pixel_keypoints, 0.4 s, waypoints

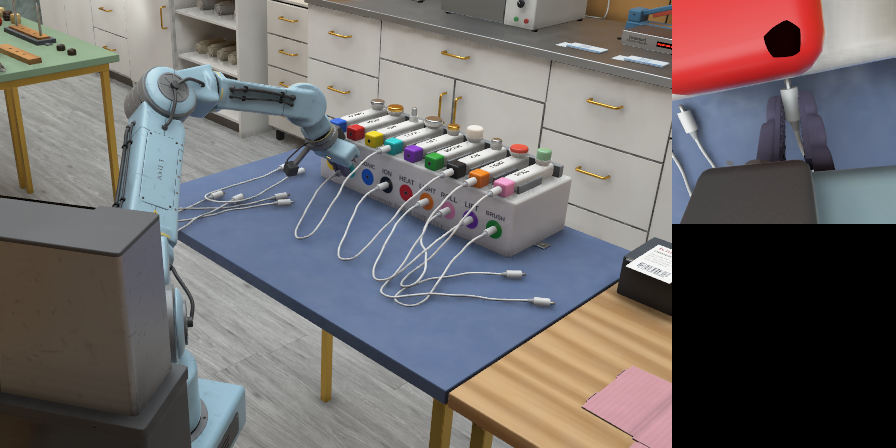R 7 -120 1728, 37 60 71, 68 34 -65, 12. Camera 706, 2 -90 -44

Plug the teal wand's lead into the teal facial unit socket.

R486355505503410503510415507
